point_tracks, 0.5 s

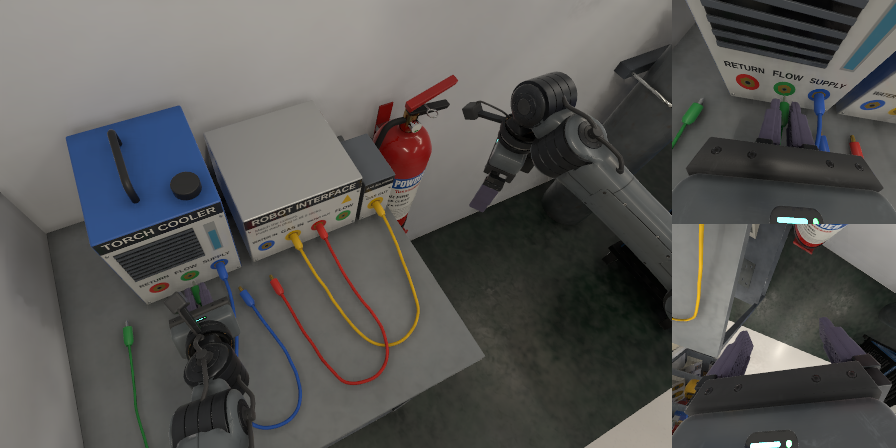R 287 -75 792, -9 52 85, 45 -74 50, 94. L -247 126 739, -41 -39 83, 89 -36 27, 14. Base. Camera 774, 6 -51 -86
0: (514.6, 140.3, 0.690)
1: (477.2, 205.0, 0.763)
2: (493.6, 163.6, 0.820)
10: (206.6, 335.2, 0.640)
11: (205.8, 290.0, 0.744)
12: (186.9, 297.7, 0.735)
base: (0.000, 0.000, 0.000)

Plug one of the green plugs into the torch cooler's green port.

0: (514.6, 140.6, 0.690)
1: (477.3, 205.3, 0.763)
2: (493.6, 163.9, 0.820)
10: (206.0, 332.9, 0.642)
11: (201.5, 289.6, 0.744)
12: (190.4, 294.2, 0.738)
